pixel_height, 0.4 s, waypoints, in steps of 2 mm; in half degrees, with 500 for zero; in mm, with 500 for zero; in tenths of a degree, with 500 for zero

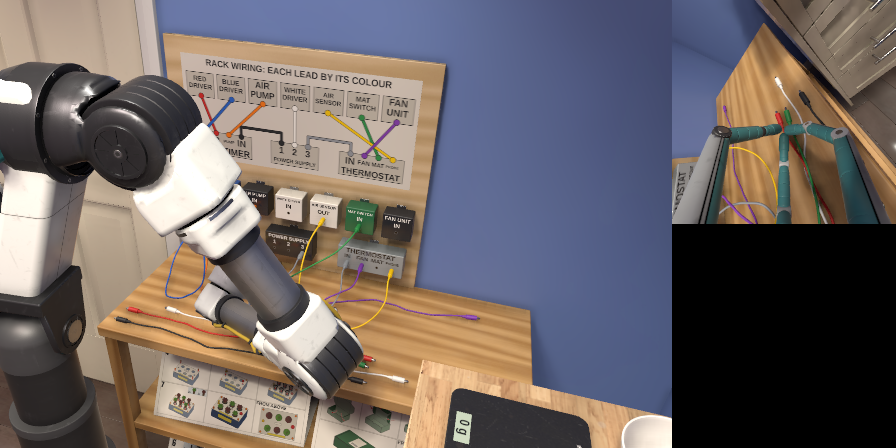R 44 826 904, 75 66 5, -66 75 -5, 4, tips 0 -11 197, 6 4 195, -6 3 196. Base. Camera 1629, 2 50 87, 100 -4 0

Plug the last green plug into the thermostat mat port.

R346355383500500501517t500494503i508505504m491505504 B500500500
